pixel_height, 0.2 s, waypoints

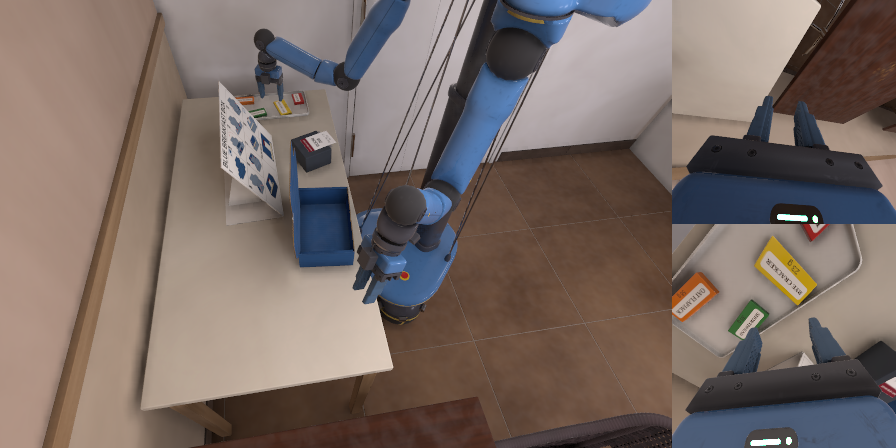R -236 895 1299, 0 100 -1, 97 0 -23, 67. L 81 729 357, -28 89 -36, 46 -20 -86, 32. Base. Camera 1002, 2 80 59, 100 -3 0

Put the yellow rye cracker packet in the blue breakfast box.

R274095094501472501500 L364290272 B500500500
